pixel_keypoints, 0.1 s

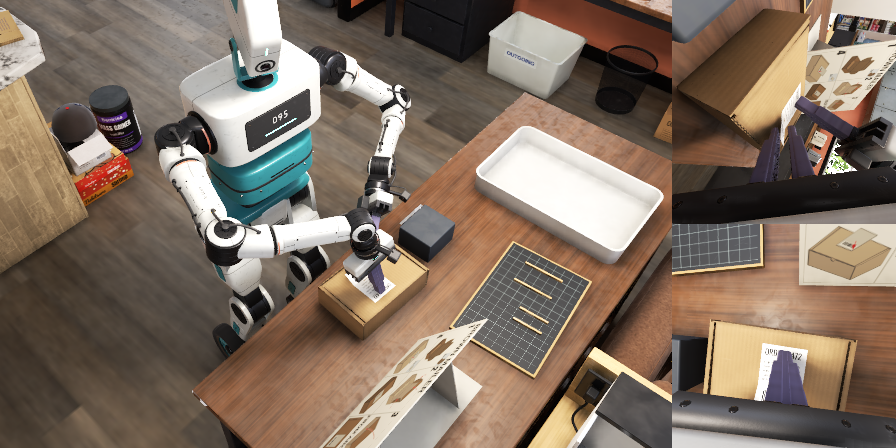R 112 163 1598, 22 62 75, -71 63 -31, 0. L 80 85 1653, -17 94 -30, 39 -22 -89, 14. Base. Camera 1408, 0 -65 -76

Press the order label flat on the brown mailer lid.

R534553500546588501538599500 L544473506540533507534537506 B500500500
